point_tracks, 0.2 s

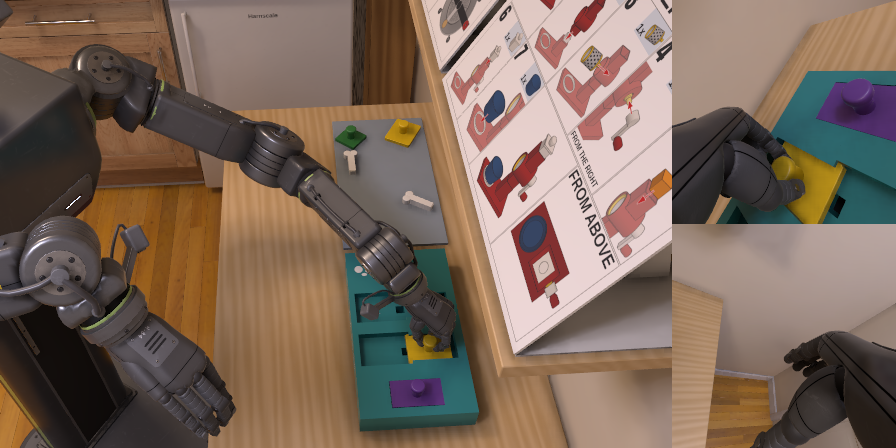R -157 175 748, 0 65 76, 87 37 -32, 81, tips 13 -10 103, 18 89 104, 3 90 105, -11 90 102, -24 88 86. L 158 203 1196, 0 66 75, -92 -30 26, 6, tips 13 -26 105, 13 -52 105, 5 -37 55, -8 -35 50, -18 -34 45. Base. Camera 1093, 0 -65 -76
0: (166.4, 326.7, 0.657)
1: (149.5, 367.7, 0.764)
2: (226.0, 410.0, 0.731)
3: (0.013, -0.010, 0.103)
4: (0.018, 0.089, 0.104)
5: (0.003, 0.090, 0.105)
6: (-0.011, 0.090, 0.102)
7: (-0.024, 0.088, 0.086)
10: (436.4, 302.2, 1.106)
11: (421.2, 340.5, 1.200)
12: (436.1, 345.8, 1.193)
13: (0.013, -0.026, 0.105)
14: (0.013, -0.052, 0.105)
15: (0.005, -0.037, 0.055)
16: (-0.008, -0.035, 0.050)
17: (-0.018, -0.034, 0.045)
base: (0.000, 0.000, 0.000)

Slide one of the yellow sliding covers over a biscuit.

0: (166.5, 326.5, 0.657)
1: (149.5, 367.4, 0.764)
2: (226.0, 409.7, 0.732)
10: (441.0, 301.8, 1.107)
11: (427.6, 340.8, 1.200)
12: (438.9, 344.8, 1.194)
13: (0.014, -0.031, 0.104)
14: (0.013, -0.048, 0.104)
15: (0.005, -0.038, 0.055)
